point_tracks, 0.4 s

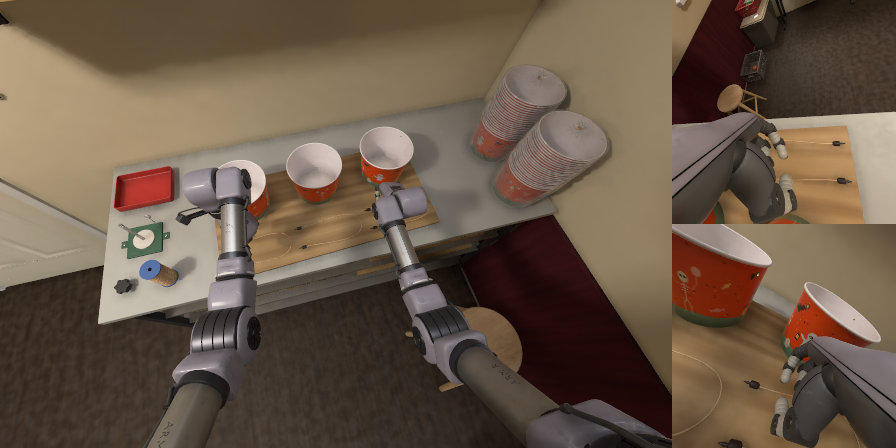R 149 -60 918, -9 45 89, -7 -89 44, 9, tips 15 29 109, 22 63 109, 5 43 75, -11 40 66, -27 38 60. L -282 32 786, -32 14 94, -70 -70 -13, 9, tips 15 -29 109, 22 -64 110, 5 -43 75, -11 -40 66, -27 -38 60. Base. Camera 859, 0 -42 -91
0: (389.3, 184.5, 0.812)
1: (380.2, 208.9, 0.912)
2: (379.0, 201.4, 0.925)
3: (0.015, 0.029, 0.109)
4: (0.022, 0.063, 0.109)
5: (0.005, 0.043, 0.075)
6: (-0.011, 0.040, 0.066)
7: (-0.027, 0.038, 0.060)
10: (235.7, 229.0, 0.674)
11: (232.8, 230.5, 0.784)
12: (240.4, 237.6, 0.788)
13: (0.015, -0.029, 0.109)
14: (0.022, -0.064, 0.110)
15: (0.005, -0.043, 0.075)
16: (-0.011, -0.040, 0.066)
17: (-0.027, -0.038, 0.060)
base: (0.000, 0.000, 0.000)

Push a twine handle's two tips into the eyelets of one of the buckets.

0: (388.9, 185.4, 0.816)
1: (379.9, 209.4, 0.916)
2: (378.7, 201.8, 0.929)
4: (0.022, 0.063, 0.110)
5: (0.005, 0.044, 0.075)
6: (-0.011, 0.040, 0.067)
10: (235.6, 229.9, 0.675)
11: (233.2, 230.8, 0.786)
12: (240.7, 238.3, 0.790)
16: (-0.011, -0.040, 0.065)
